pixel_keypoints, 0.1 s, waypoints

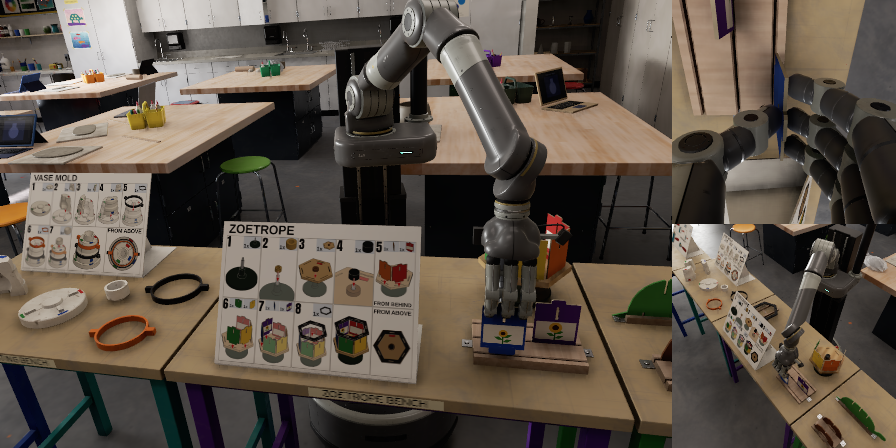R 321 153 931, 4 96 29, -22 29 -93, 0, tips 0 -13 176, 30 10 179, 0 10 178, -30 10 178. Base. Camera 673, -7 -91 -40

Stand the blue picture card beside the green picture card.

R663483507659569511660577505t500515493i500492496m500494497r500493497 B500500500
